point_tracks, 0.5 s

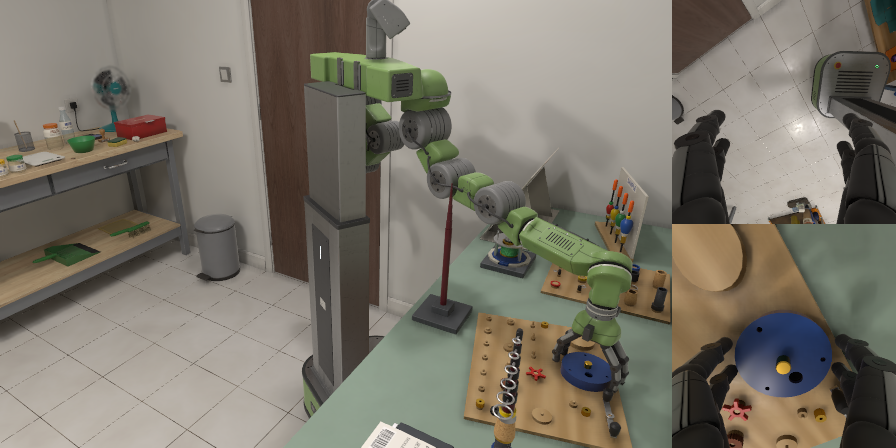R 581 331 1143, 3 91 41, 64 30 -71, 115, tips 18 -65 147, 18 66 147, -18 66 147, -18 -65 147. L -61 -186 2103, 3 91 41, 42 36 -83, 126, tips 18 74 147, 18 -74 147, -18 -74 147, -18 74 147. Base. Camera 820, -3 -91 -41
0: (596.7, 323.4, 1.094)
1: (558.9, 352.3, 1.191)
2: (617.4, 382.0, 1.095)
3: (0.018, -0.065, 0.147)
4: (0.018, 0.066, 0.147)
5: (-0.018, 0.066, 0.147)
6: (-0.018, -0.065, 0.147)
10: (319.5, 151.7, 2.054)
11: (327.7, 184.3, 2.042)
12: (313.9, 174.3, 2.164)
13: (0.018, 0.074, 0.147)
14: (0.018, -0.074, 0.147)
15: (-0.018, -0.074, 0.147)
16: (-0.018, 0.074, 0.147)
base: (0.000, 0.000, 0.000)

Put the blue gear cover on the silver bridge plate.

0: (596.5, 324.2, 1.094)
1: (565.4, 356.4, 1.180)
2: (609.7, 378.9, 1.107)
3: (0.018, -0.050, 0.148)
4: (0.018, 0.043, 0.149)
5: (-0.018, 0.043, 0.149)
6: (-0.018, -0.042, 0.149)
10: (319.5, 151.7, 2.054)
11: (327.7, 184.3, 2.043)
12: (313.9, 174.3, 2.164)
